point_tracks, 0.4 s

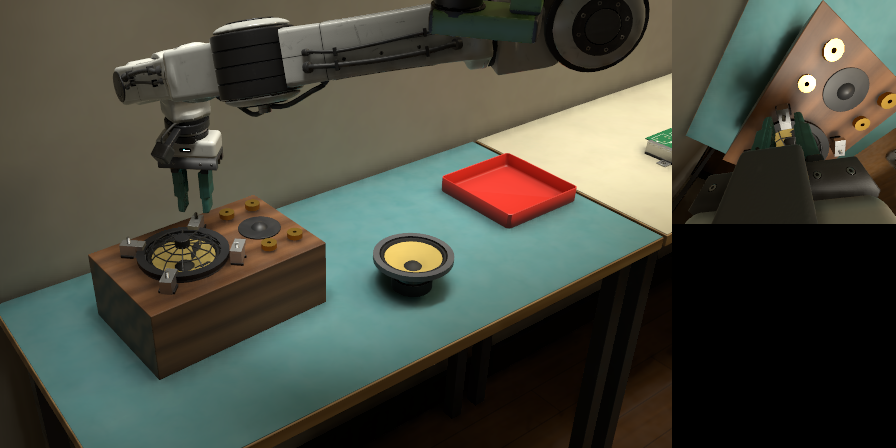R -232 -35 1378, 0 86 51, 99 5 -9, 29. Base. Camera 1650, 0 -86 -51
0: (187.5, 135.0, 1.316)
1: (179.7, 200.7, 1.380)
2: (209.0, 202.2, 1.376)
base: (0.000, 0.000, 0.000)

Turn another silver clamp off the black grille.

0: (189.0, 141.3, 1.324)
1: (180.6, 206.4, 1.388)
2: (209.6, 208.2, 1.383)
